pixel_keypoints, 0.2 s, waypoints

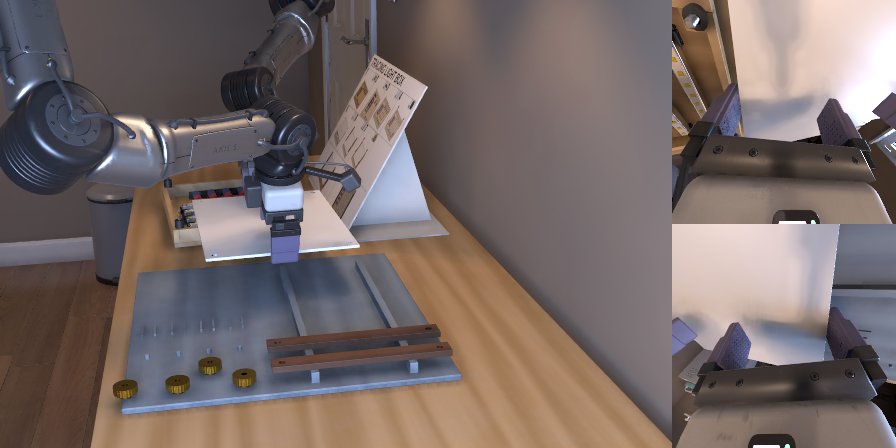R -83 12 1318, -5 80 60, 21 59 -78, 94. L -129 -51 1517, 10 100 -1, 19 -3 -98, 94. Base. Camera 521, -3 -95 -31

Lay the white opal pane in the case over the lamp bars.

R423384566421450562429515566 L402331552408428553406436550 B500501500
